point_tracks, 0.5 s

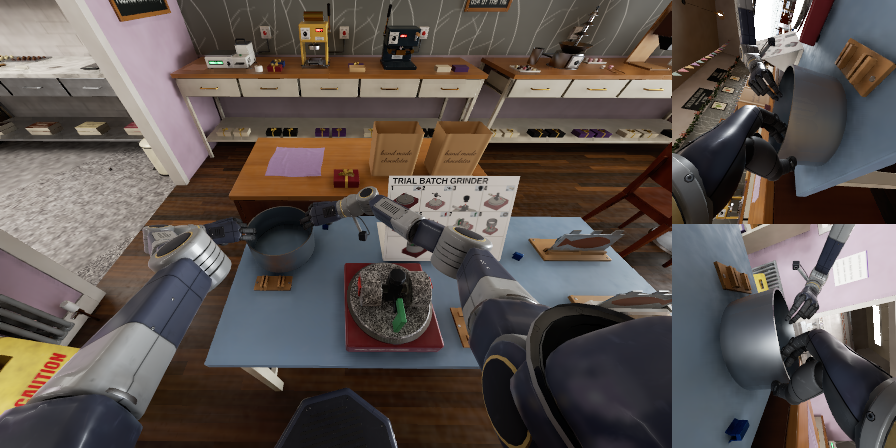R -86 0 808, -47 21 86, -86 13 -50, 30, tips 15 24 124, 23 69 125, 6 69 126, -10 40 66, -21 39 59. L -310 45 768, 19 8 98, -96 23 17, 30, tips 15 -25 124, 23 -70 126, 6 -69 125, -10 -40 66, -22 -39 59. Base. Camera 687, 0 -68 -73
0: (325.5, 215.2, 0.705)
1: (317.3, 222.2, 0.821)
2: (304.7, 224.0, 0.796)
3: (0.015, 0.024, 0.124)
4: (0.023, 0.069, 0.125)
5: (0.006, 0.069, 0.126)
6: (-0.010, 0.040, 0.066)
7: (-0.021, 0.039, 0.059)
10: (220.5, 235.0, 0.650)
11: (238.2, 237.6, 0.772)
12: (251.2, 234.5, 0.763)
13: (0.015, -0.025, 0.124)
14: (0.023, -0.070, 0.126)
15: (0.006, -0.069, 0.125)
16: (-0.010, -0.040, 0.066)
17: (-0.022, -0.039, 0.059)
base: (0.000, 0.000, 0.000)

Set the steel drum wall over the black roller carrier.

0: (325.7, 216.7, 0.710)
1: (316.5, 223.5, 0.823)
2: (306.1, 225.0, 0.803)
3: (0.015, 0.029, 0.124)
4: (0.023, 0.065, 0.125)
5: (0.006, 0.064, 0.126)
10: (221.2, 236.3, 0.655)
11: (239.8, 238.3, 0.776)
12: (250.3, 235.8, 0.769)
13: (0.015, -0.030, 0.124)
14: (0.023, -0.064, 0.126)
15: (0.006, -0.065, 0.125)
17: (-0.021, -0.039, 0.060)
